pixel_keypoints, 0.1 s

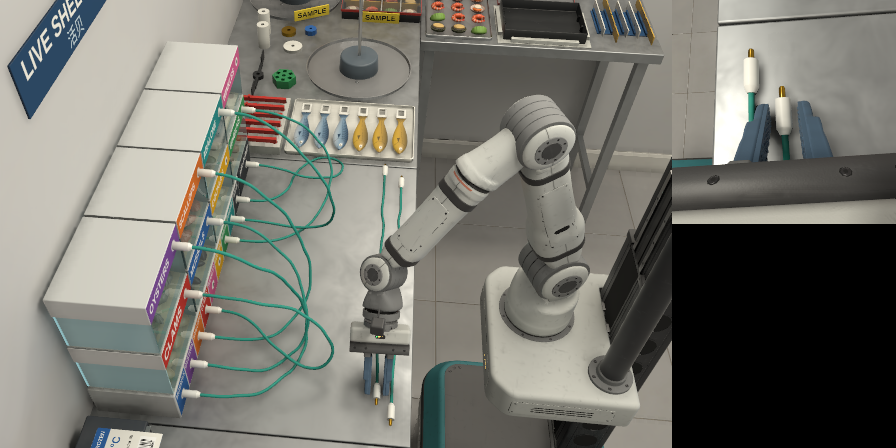R 78 311 1305, -5 99 13, -100 -6 4, 23. Base. Camera 1181, 1 -68 -73

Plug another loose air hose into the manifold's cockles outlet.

R543651500545743500534742500
